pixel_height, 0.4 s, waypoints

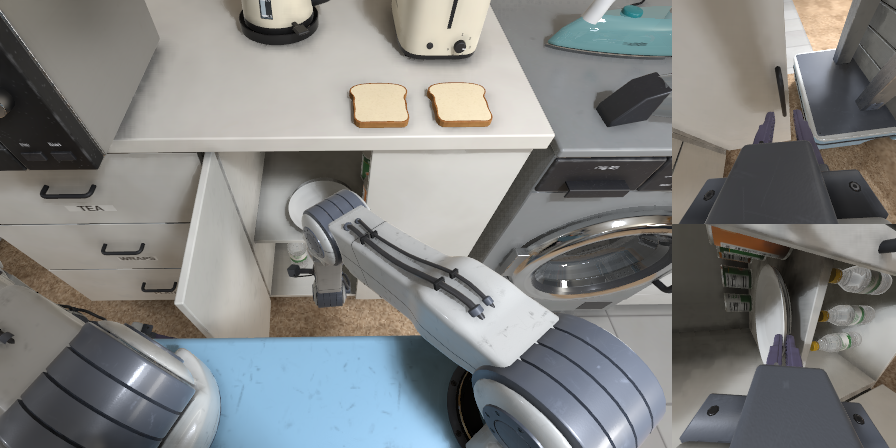R -33 850 544, -8 43 90, 4 90 -43, 4. L -314 828 210, 81 59 -4, -4 0 -100, 27. Camera 886, 0 83 56, 100 0 0

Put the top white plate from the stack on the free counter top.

R320239147502447501496 L191355059
